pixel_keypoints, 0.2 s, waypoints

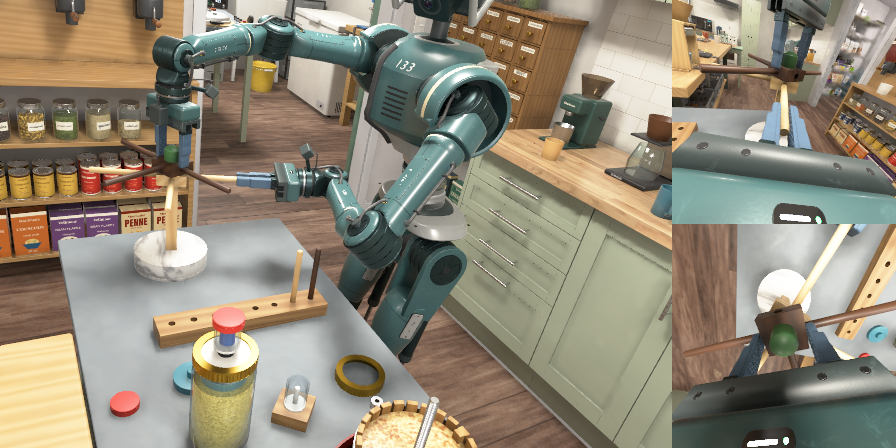R -341 -142 1140, -15 87 46, 80 38 -46, 59. L -206 -97 1196, -97 -3 -24, -19 -48 86, 11. Base. Camera 1518, 16 -87 -46

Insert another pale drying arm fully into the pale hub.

R338313499327388497349405501 L456436499402429495403435502 B500500500
